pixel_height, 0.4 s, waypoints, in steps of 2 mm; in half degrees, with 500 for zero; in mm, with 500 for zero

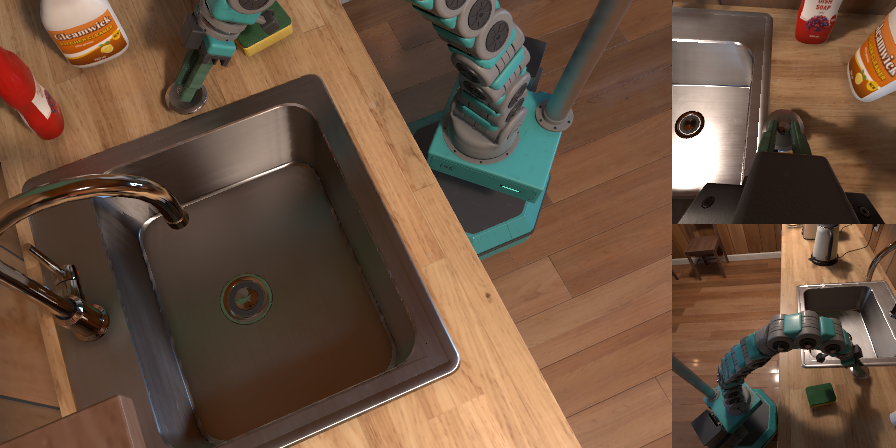R -270 818 563, -54 82 -19, -32 0 95, 19. Camera 1775, -4 93 37, 100 4 0

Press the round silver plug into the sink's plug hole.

R194123486500481500481
